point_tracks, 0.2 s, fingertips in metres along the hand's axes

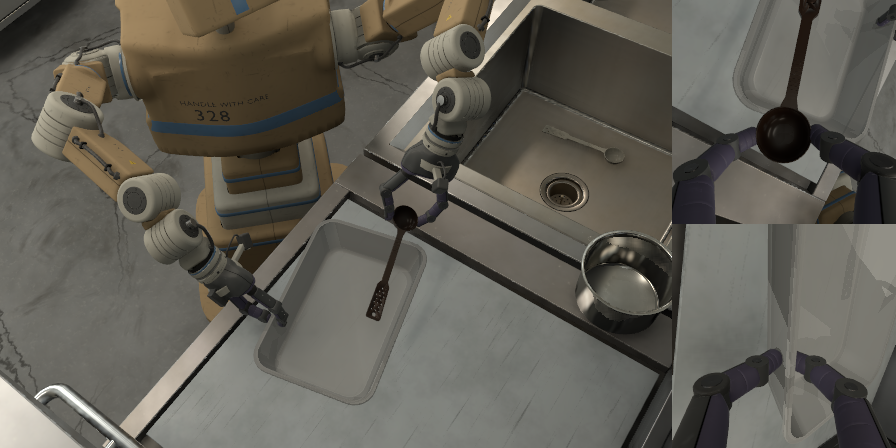R -100 161 1215, 63 60 49, 68 -11 -73, 0, tips 0 -9 146, 0 8 147. L 118 -14 1231, -30 74 60, -95 -18 -25, 38, tips 0 28 146, 0 -27 146. Camera 1447, -7 -54 -84
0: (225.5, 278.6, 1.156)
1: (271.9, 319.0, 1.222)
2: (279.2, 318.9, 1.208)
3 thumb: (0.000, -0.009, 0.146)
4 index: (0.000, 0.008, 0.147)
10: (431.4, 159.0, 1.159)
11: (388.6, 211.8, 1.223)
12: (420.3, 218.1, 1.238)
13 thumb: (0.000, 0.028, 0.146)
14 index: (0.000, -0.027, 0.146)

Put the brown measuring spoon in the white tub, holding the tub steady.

0: (225.5, 278.6, 1.156)
1: (271.9, 319.0, 1.222)
2: (279.3, 318.8, 1.208)
3 thumb: (0.000, -0.005, 0.145)
4 index: (0.000, 0.001, 0.143)
10: (420.8, 174.3, 1.149)
11: (378.4, 225.4, 1.214)
12: (402.1, 231.9, 1.225)
13 thumb: (0.000, 0.019, 0.144)
14 index: (0.000, -0.016, 0.144)
